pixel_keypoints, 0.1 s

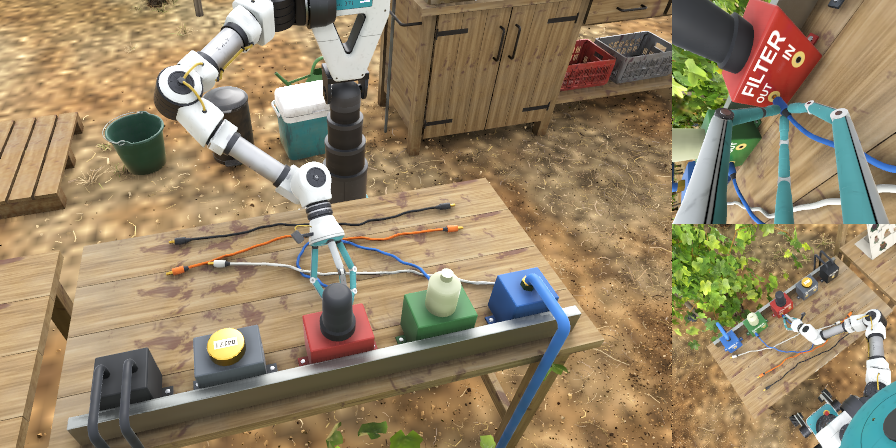R 20 181 1102, 27 96 -10, -20 16 97, 10, tips 0 -12 199, 13 6 199, -7 5 199. Base. Camera 1705, -1 -72 -69

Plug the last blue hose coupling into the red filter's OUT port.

R495545494510623498508623489t501504499i487495495m509495497 B500500500
